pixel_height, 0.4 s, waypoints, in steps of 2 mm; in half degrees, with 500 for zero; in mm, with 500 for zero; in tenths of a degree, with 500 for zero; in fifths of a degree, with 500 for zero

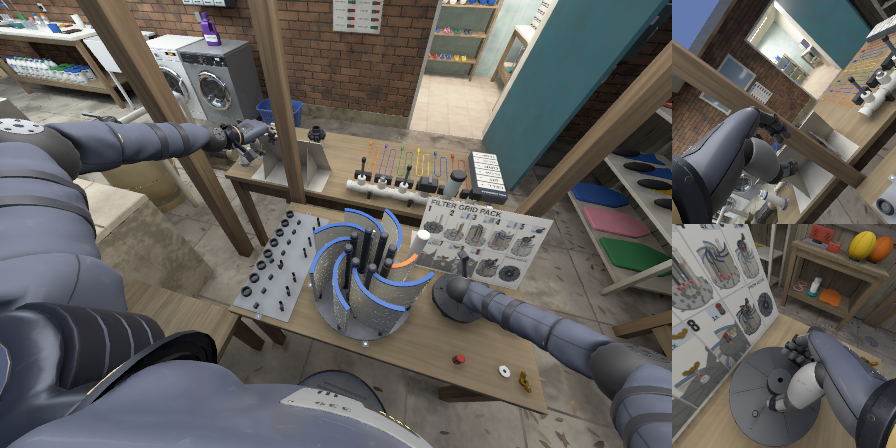R 462 766 323, 6 91 40, 99 0 -16, 71, tips 15 4 124, 21 90 125, 4 90 125, -13 91 122, -28 92 108. L -237 430 694, 7 86 50, -53 46 -71, 34, tips 15 -22 124, 23 -71 125, 6 -71 126, -10 -40 66, -22 -39 60. Base. Head 18 51. Camera 1584, 0 78 63, 100 0 0

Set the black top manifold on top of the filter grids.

R463289404500499499492t500505500i500494500m500496500r500496500l500494501 L266145577500500500501t500500500i500500500m500501500r500500500l500500500 B500500500
